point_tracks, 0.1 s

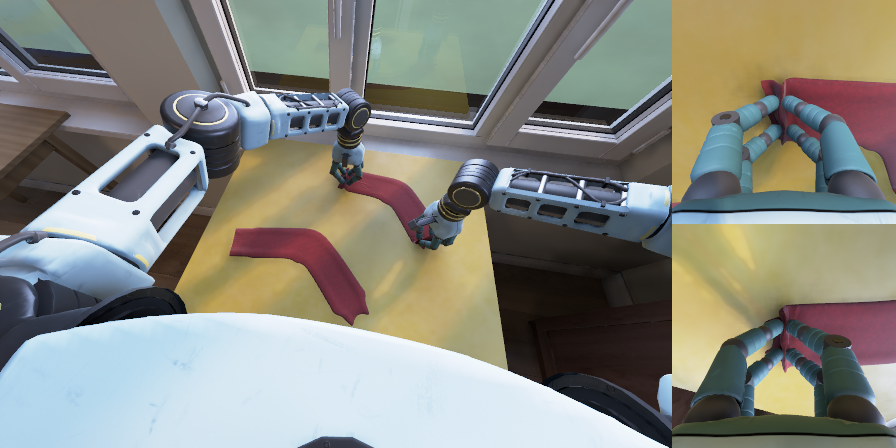R 240 34 601, 0 47 88, -32 -84 44, 1, tips 19 -8 132, 19 9 132, -19 9 132, -19 -9 132. L 33 -144 698, 0 47 88, 97 20 -11, 2, tips 19 6 131, 19 -13 131, -19 -10 131, -19 11 131. Base. Camera 1263, 0 -48 -88
0: (447.2, 212.8, 0.496)
1: (429.3, 239.7, 0.597)
2: (425.3, 232.8, 0.606)
3: (0.019, -0.008, 0.132)
4: (0.019, 0.009, 0.132)
5: (-0.019, 0.009, 0.132)
6: (-0.019, -0.009, 0.132)
10: (347.8, 144.6, 0.593)
11: (349.6, 175.8, 0.697)
12: (342.4, 174.5, 0.700)
13: (0.019, 0.006, 0.131)
14: (0.019, -0.013, 0.131)
15: (-0.019, -0.010, 0.131)
16: (-0.019, 0.011, 0.131)
base: (0.000, 0.000, 0.000)

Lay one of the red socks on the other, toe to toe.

0: (447.2, 212.5, 0.496)
1: (429.3, 239.5, 0.597)
2: (425.4, 232.7, 0.607)
3: (0.019, -0.007, 0.131)
4: (0.019, 0.005, 0.131)
5: (-0.019, 0.002, 0.131)
6: (-0.019, -0.001, 0.131)
10: (347.8, 144.3, 0.592)
11: (349.3, 175.7, 0.697)
12: (342.7, 174.5, 0.699)
13: (0.019, 0.001, 0.131)
14: (0.019, -0.014, 0.131)
15: (-0.019, -0.013, 0.131)
16: (-0.019, 0.006, 0.131)
